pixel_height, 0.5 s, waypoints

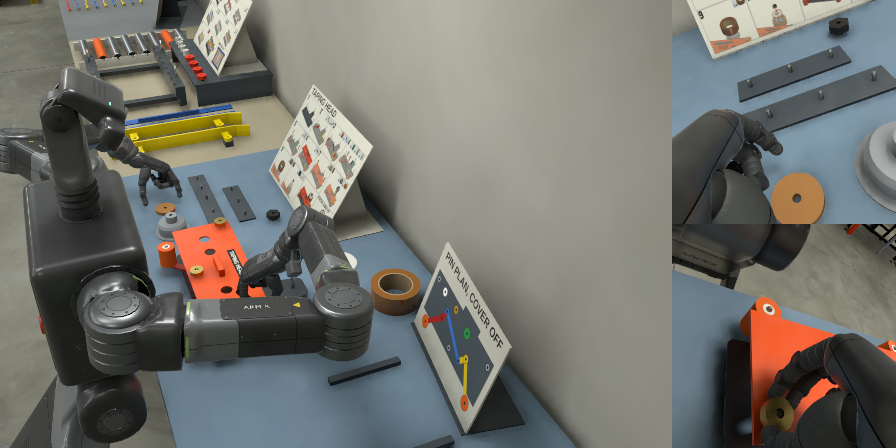R -150 950 1097, 0 100 0, -100 0 10, 20, tips 15 29 124, 24 64 125, 5 64 124, -10 41 62, -21 40 56. L -477 1019 1631, 16 94 -30, -89 0 -46, 55, tips 15 1 124, 15 -94 125, 6 -43 75, -10 -40 66, -22 -39 60. Base. Camera 1063, 0 56 83, 100 -1 0

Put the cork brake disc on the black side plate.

R260304113500533500485t503527490i498487496m500488495r499500496l500501496 L161196044500500500501t500500500i500500501m500500500r500500501l500500500 B500500500
